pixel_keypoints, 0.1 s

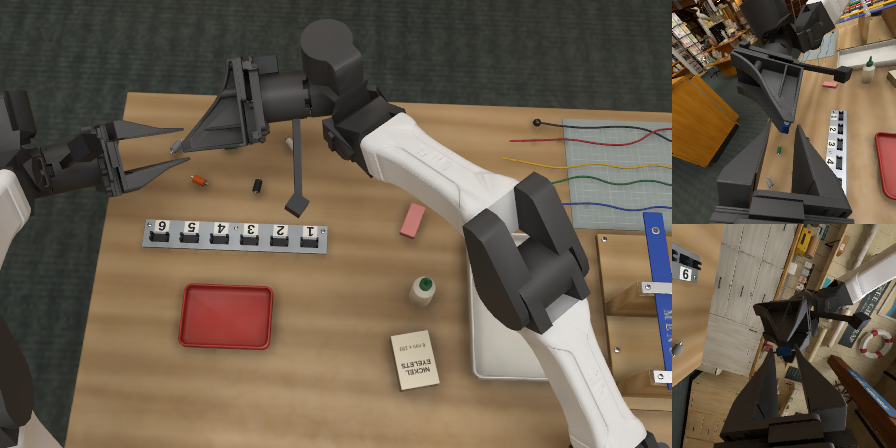R -171 -95 806, -99 12 -2, 4 18 -98, 27. L -190 -93 799, 86 -25 45, 18 97 18, 32. Camera 889, 1 -37 -93

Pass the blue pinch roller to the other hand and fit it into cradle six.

R457363500362380497355383503 L239413500347413500337349500
